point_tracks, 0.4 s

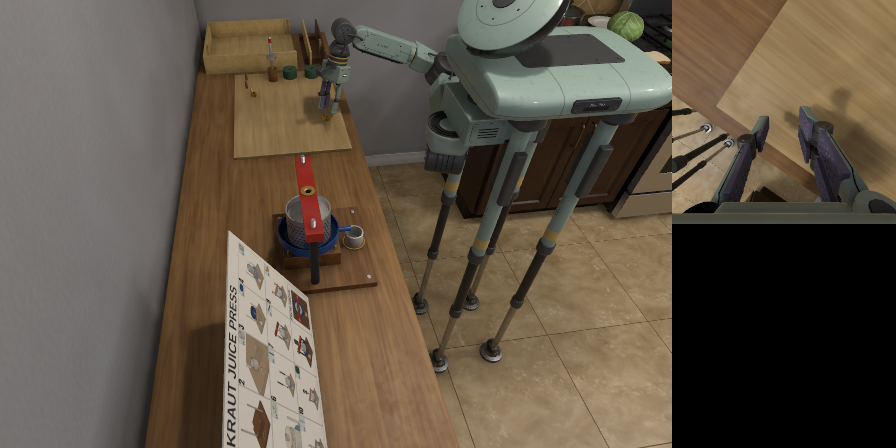R -24 -405 1525, -19 81 56, -71 -51 49, 38. Base. Camera 907, 1 -70 -71
0: (334.5, 70.3, 1.457)
1: (333.8, 108.4, 1.510)
2: (322.1, 102.0, 1.539)
base: (0.000, 0.000, 0.000)

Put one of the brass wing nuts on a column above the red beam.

0: (334.6, 69.4, 1.517)
1: (334.1, 105.9, 1.573)
2: (323.7, 99.4, 1.604)
